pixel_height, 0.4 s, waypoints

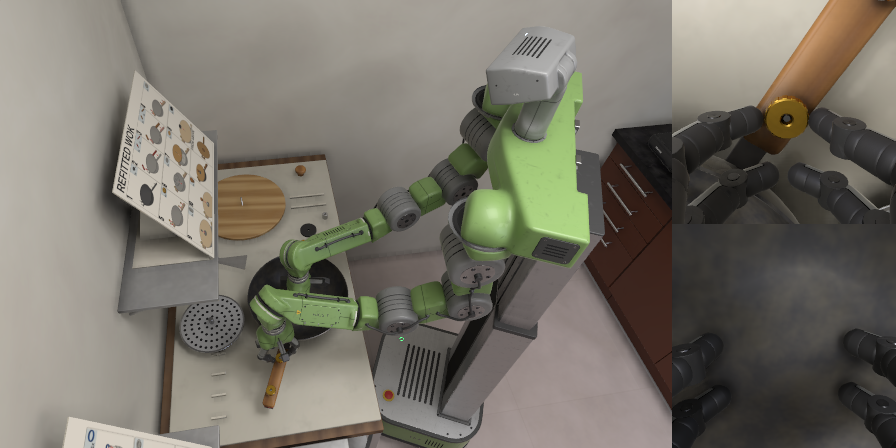R -82 1297 732, -1 100 -1, -1 -1 -100, 71, tips 18 -43 146, 18 43 147, -18 43 146, -18 -43 146. L -129 1224 540, 0 100 0, -93 0 -37, 26, tips 18 22 147, 18 -20 147, -18 -10 143, -18 11 143. Base. Camera 1327, 2 78 63, 100 -2 0

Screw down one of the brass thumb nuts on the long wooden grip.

R300303017501500499499t500500500i500499501m500500500r500506501 L273354102500393500501t500500500i500499500m500489503r500511503
